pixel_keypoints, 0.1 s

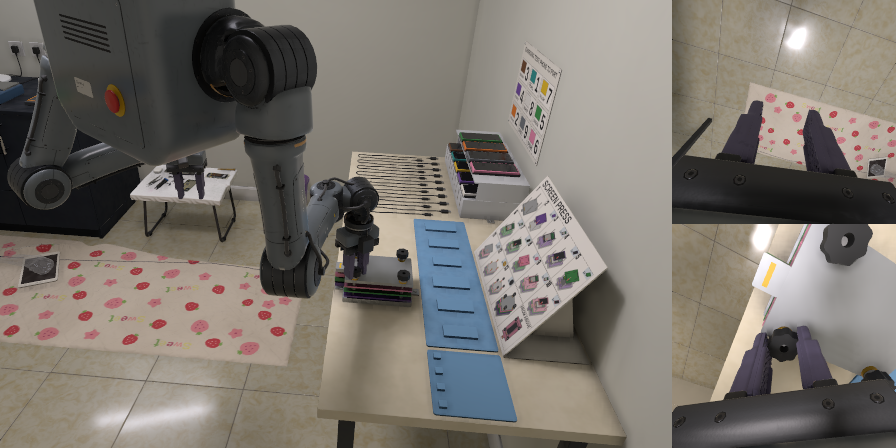R 48 114 1238, -3 86 51, 84 -25 48, 29. L -391 -83 1355, -2 86 52, -100 0 -2, 44. Base. Camera 828, 3 -86 -52

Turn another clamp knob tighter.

R521506500511570504526565496 L349391500
